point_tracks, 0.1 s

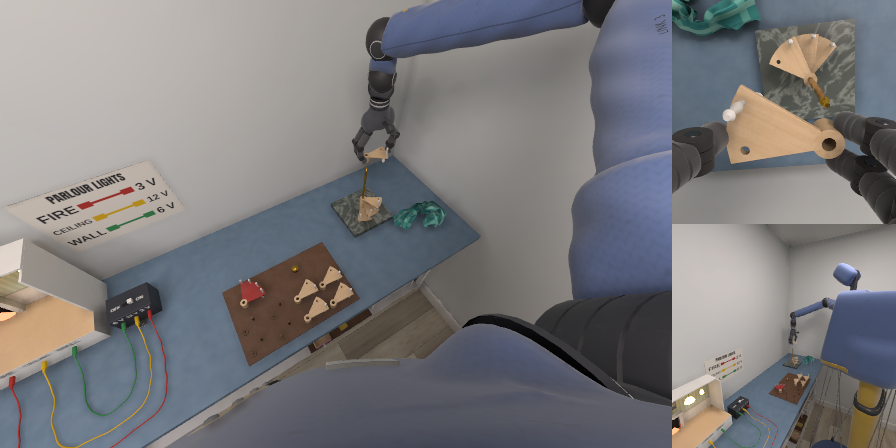R 139 -259 944, 4 57 82, -93 32 -17, 77, tips 0 -53 176, 15 47 178, -15 45 178. Base. Head -14 54. Camera 934, 0 -58 -82
0: (376.6, 121.4, 0.845)
1: (385.9, 147.3, 0.952)
2: (361.4, 154.6, 0.936)
3: (0.000, -0.053, 0.176)
4: (0.015, 0.047, 0.178)
5: (-0.015, 0.045, 0.178)
base: (0.000, 0.000, 0.000)
head: (-0.251, 0.948)

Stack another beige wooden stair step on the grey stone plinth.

0: (376.7, 122.2, 0.845)
1: (384.2, 148.6, 0.951)
2: (363.4, 154.8, 0.937)
3: (0.000, -0.044, 0.176)
4: (0.015, 0.038, 0.177)
5: (-0.015, 0.037, 0.177)
